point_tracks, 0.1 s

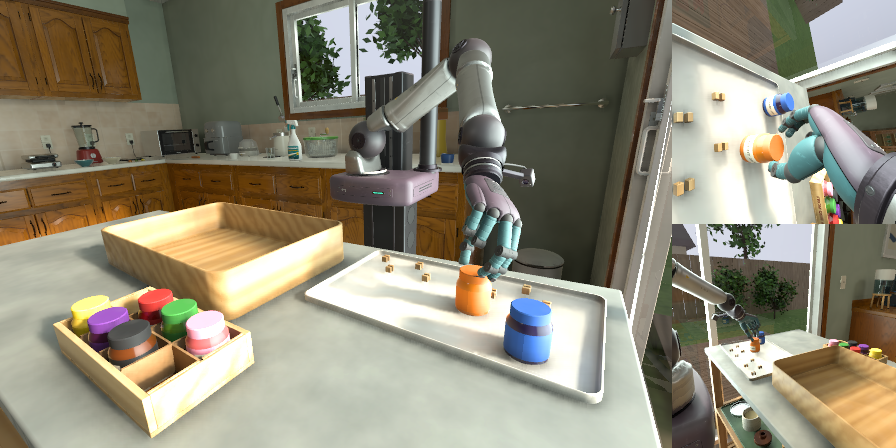R 220 61 531, -36 92 13, 17 20 -96, 49, tips 16 14 124, 24 79 126, 6 79 125, -10 40 66, -22 39 60. Base. Camera 298, -5 -96 -27
0: (508.4, 190.4, 0.516)
1: (463.7, 255.8, 0.564)
2: (489.3, 269.7, 0.497)
3: (0.016, 0.014, 0.124)
4: (0.024, 0.079, 0.126)
5: (0.006, 0.079, 0.125)
6: (-0.010, 0.040, 0.066)
7: (-0.022, 0.039, 0.060)
base: (0.000, 0.000, 0.000)

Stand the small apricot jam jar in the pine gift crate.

0: (507.0, 201.4, 0.520)
1: (465.2, 266.9, 0.561)
2: (484.7, 278.5, 0.509)
3: (0.015, 0.024, 0.123)
4: (0.023, 0.073, 0.125)
5: (0.006, 0.073, 0.124)
6: (-0.010, 0.040, 0.065)
7: (-0.021, 0.039, 0.059)
